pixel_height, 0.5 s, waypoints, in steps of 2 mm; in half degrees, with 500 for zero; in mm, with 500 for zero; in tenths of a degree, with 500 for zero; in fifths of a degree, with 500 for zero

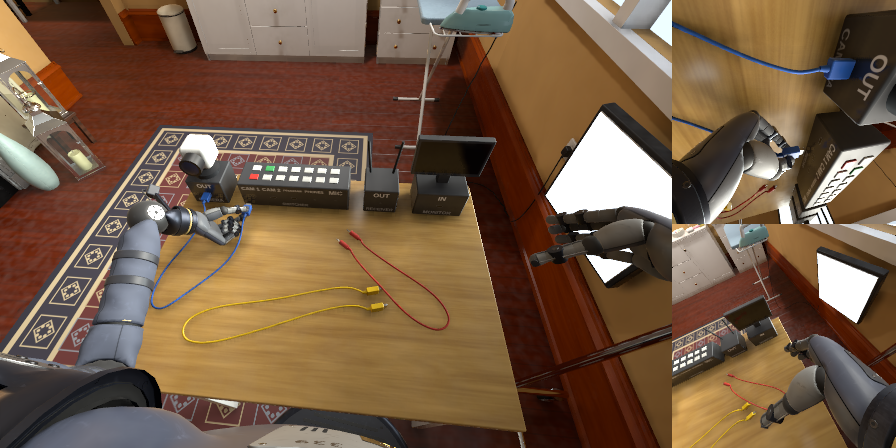R 283 344 223, -66 69 30, 65 31 70, 96, tips 15 -12 123, 21 106 124, 4 106 125, -13 107 122, -28 104 102. L -253 595 480, 81 14 58, 11 -99 8, 0, tips 14 -36 124, 16 -57 126, 7 -45 63, -10 -42 56, -22 -42 51. Base. Head 12 53. Camera 1409, -2 80 59, 100 2 0

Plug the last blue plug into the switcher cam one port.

R548238533500501499500t500500500 L244209403496496495499t503483494i503517493m500501501r499501500l501501501 B500500500
